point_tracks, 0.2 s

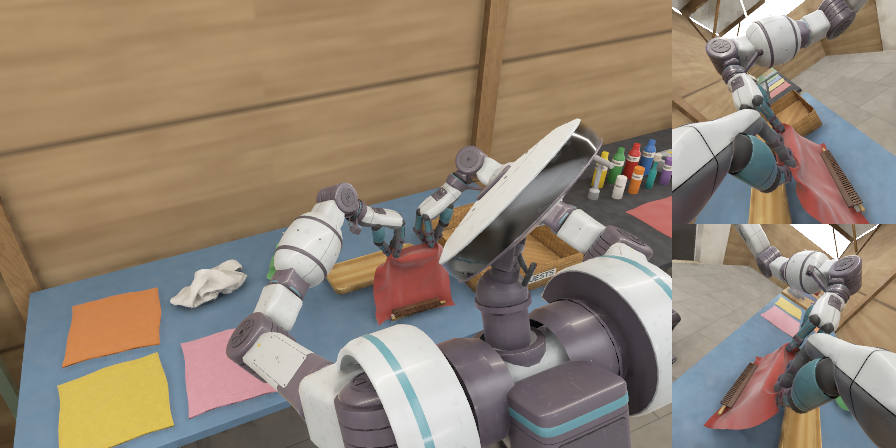R 279 47 1565, -2 85 52, -94 17 -31, 0, tips 20 51 154, 31 64 155, 6 62 155. L 160 76 1530, 20 78 59, -90 39 -20, 0, tips 20 -49 153, 35 -61 154, 3 -61 155. Base. Camera 1898, -4 -84 -55
0: (435.2, 203.2, 1.502)
1: (433.5, 238.4, 1.568)
2: (427.5, 239.6, 1.562)
3: (0.020, 0.051, 0.154)
4: (0.031, 0.064, 0.155)
5: (0.006, 0.062, 0.155)
10: (384.8, 216.5, 1.459)
11: (388.0, 251.0, 1.528)
12: (394.2, 248.2, 1.532)
13: (0.020, -0.049, 0.153)
14: (0.035, -0.061, 0.154)
15: (0.003, -0.061, 0.155)
base: (0.000, 0.000, 0.000)

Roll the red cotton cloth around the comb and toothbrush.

0: (435.4, 198.9, 1.495)
1: (433.8, 234.4, 1.560)
2: (427.7, 235.7, 1.554)
3: (0.026, 0.086, 0.138)
4: (0.028, 0.038, 0.143)
5: (0.007, 0.051, 0.149)
10: (384.5, 212.4, 1.452)
11: (387.7, 247.2, 1.521)
12: (393.9, 244.5, 1.525)
13: (0.025, -0.083, 0.137)
14: (0.028, -0.044, 0.145)
15: (0.007, -0.049, 0.148)
